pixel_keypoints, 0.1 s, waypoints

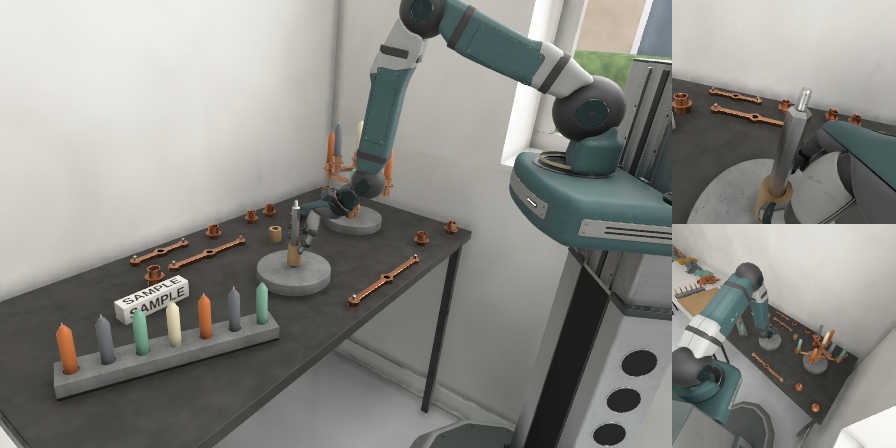R -96 50 1100, -43 90 8, -60 -35 72, 16, tips 15 25 125, 16 68 125, 6 45 63. Base. Camera 1342, 7 -91 -40

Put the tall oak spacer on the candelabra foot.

R480467504462536509457531500t500514497i502486496m500500500 B500500500
